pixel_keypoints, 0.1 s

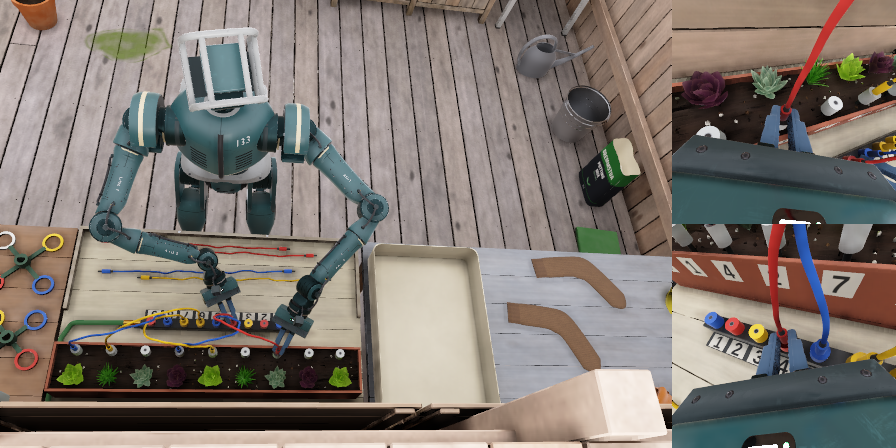R -331 297 1731, 30 91 29, -85 39 -35, 12. L -168 369 1628, -44 88 16, -89 -46 7, 12. Base. Camera 1775, 16 -45 -88

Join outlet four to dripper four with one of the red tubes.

R381588500402633501388643498 L461631499436677499450689499 B500500500
